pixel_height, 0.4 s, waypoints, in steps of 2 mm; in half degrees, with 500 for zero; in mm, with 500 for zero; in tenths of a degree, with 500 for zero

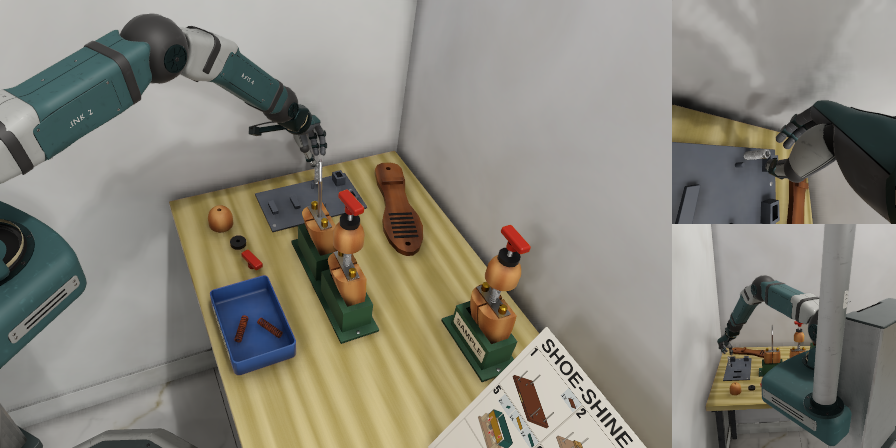R -19 835 1103, 28 96 -8, 25 0 97, 29, tips 15 25 124, 21 69 125, 4 69 125. Base. Camera 1687, 3 69 72, 100 -4 0

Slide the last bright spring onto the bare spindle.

R315169403500500500499t500500500i500500500m500500500 B500500500
